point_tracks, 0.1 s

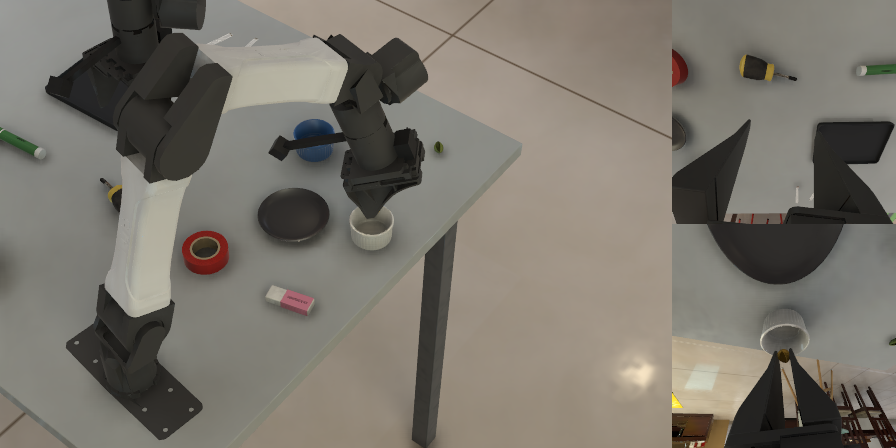R 44 -22 1493, 35 66 66, 14 -73 66, 13. L -297 -150 1536, -1 66 75, -68 -56 48, 75. Camera 1162, -1 -66 -75
0: (336.7, 142.5, 1.414)
1: (366.4, 215.7, 1.482)
2: (369.4, 197.5, 1.504)
10: (106.0, 45.8, 1.446)
11: (98.4, 96.1, 1.559)
12: (138.9, 131.7, 1.514)

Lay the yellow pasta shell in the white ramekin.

0: (337.1, 144.5, 1.417)
1: (367.0, 217.2, 1.485)
2: (370.0, 199.1, 1.507)
10: (105.9, 45.8, 1.446)
11: (98.4, 96.1, 1.559)
12: (138.9, 131.8, 1.514)
